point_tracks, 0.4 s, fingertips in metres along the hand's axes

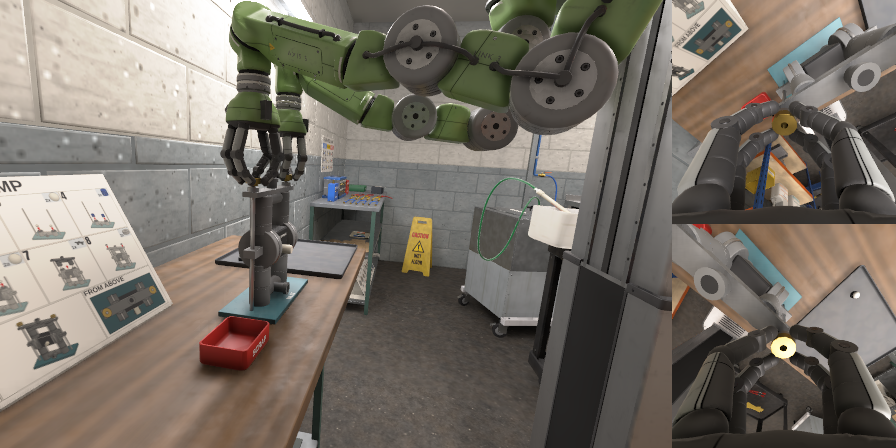R -120 -120 819, -6 98 18, -57 -18 80, 13, tips 18 -14 146, 18 14 147, -18 14 146, -18 -14 146. L -156 -87 635, -5 98 18, 71 -9 70, 10, tips 19 13 147, 18 -13 147, -18 -14 146, -18 14 147. Base. Camera 318, 6 -98 -18
0: (286.9, 122.1, 0.797)
1: (288.5, 173.9, 0.806)
2: (282.3, 173.0, 0.832)
3 thumb: (0.018, -0.014, 0.146)
4 index: (0.018, 0.014, 0.147)
5 middle: (-0.018, 0.014, 0.146)
6 ring: (-0.018, -0.014, 0.146)
10: (252.6, 109.9, 0.614)
11: (258.8, 176.6, 0.646)
12: (244.8, 176.5, 0.625)
13 thumb: (0.019, 0.013, 0.147)
14 index: (0.018, -0.013, 0.147)
15 middle: (-0.018, -0.014, 0.146)
16 ring: (-0.018, 0.014, 0.147)
base: (0.000, 0.000, 0.000)

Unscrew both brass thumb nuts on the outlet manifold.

0: (286.9, 121.9, 0.797)
1: (288.7, 173.5, 0.815)
2: (281.9, 173.0, 0.823)
3 thumb: (0.018, -0.008, 0.144)
4 index: (0.018, 0.005, 0.144)
5 middle: (-0.018, 0.004, 0.144)
6 ring: (-0.018, -0.006, 0.143)
10: (252.8, 109.6, 0.613)
11: (254.7, 176.1, 0.645)
12: (249.2, 176.5, 0.626)
13 thumb: (0.019, 0.005, 0.144)
14 index: (0.018, -0.002, 0.143)
15 middle: (-0.018, -0.003, 0.143)
16 ring: (-0.018, 0.004, 0.143)
